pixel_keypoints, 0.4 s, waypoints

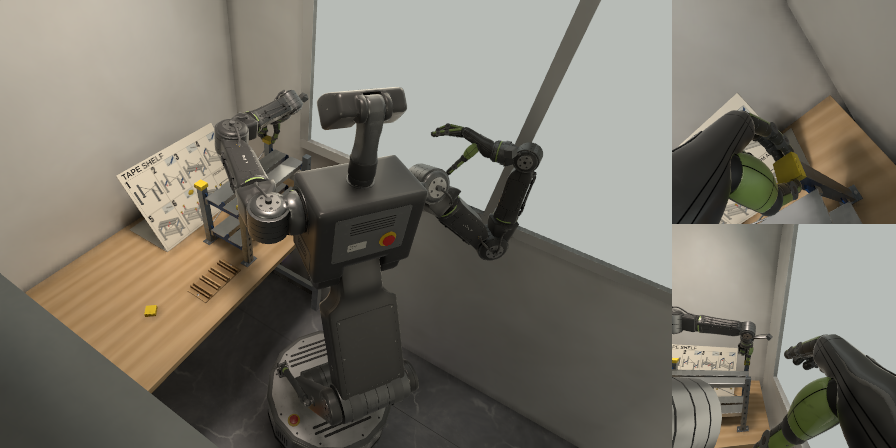R 306 -205 1147, -81 34 48, -33 -94 10, 96, tips 15 -12 123, 21 106 124, 4 106 125, -13 107 122, -28 104 102. L -252 -321 1499, -13 70 71, 83 47 -31, 25, tips 15 -27 124, 23 -67 125, 7 -67 125, -10 -43 56, -22 -42 51. Base. Camera 1863, 8 -72 -69

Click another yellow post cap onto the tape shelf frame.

R646364499t500500500i500500500 L432332505436376506429372503t503472490i499515495m499514494r500500500l501500501 B500500500
